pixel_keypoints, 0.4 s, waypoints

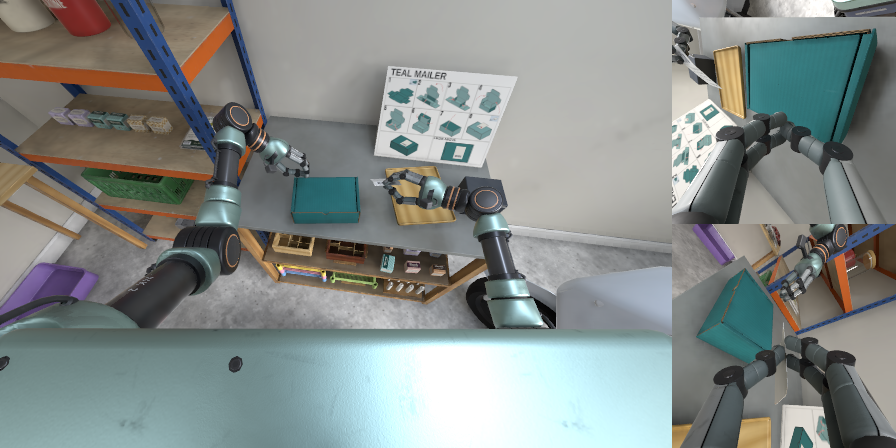R 151 -111 661, -86 -28 42, 0 -83 -55, 0, tips 0 -6 145, 12 8 146, -12 7 146. L -100 -159 723, 64 37 67, -76 35 54, 0, tips 0 4 145, 12 -5 146, -12 -4 146. Base. Head 0 60. Camera 687, 0 -50 -87

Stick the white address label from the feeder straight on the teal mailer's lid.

R562446511521439511521429512t500507496i500494498m500494497 L434389499464424500468420500t500499499i500501499m500501499 B500500500
